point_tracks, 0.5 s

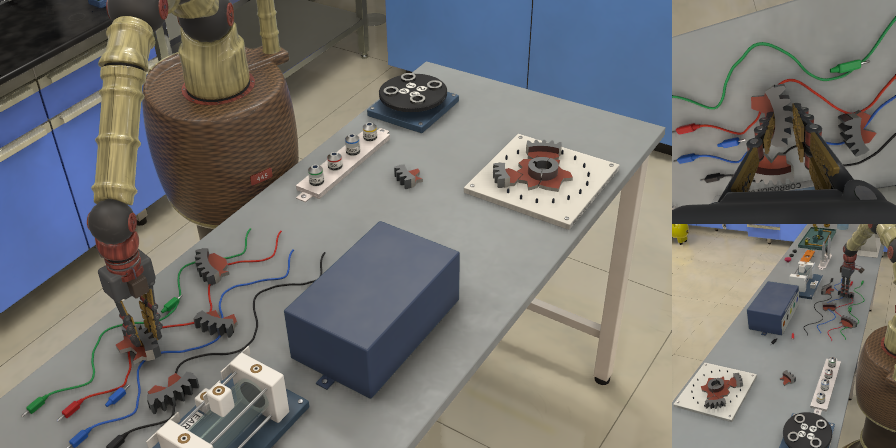R -381 213 1799, 7 79 61, 74 -46 50, 27. Base. Camera 1304, -7 -78 -62
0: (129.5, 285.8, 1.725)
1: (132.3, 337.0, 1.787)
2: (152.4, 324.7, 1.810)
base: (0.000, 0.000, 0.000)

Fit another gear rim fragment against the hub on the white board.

0: (166.8, 246.4, 1.731)
1: (169.6, 298.5, 1.794)
2: (185.9, 286.9, 1.817)
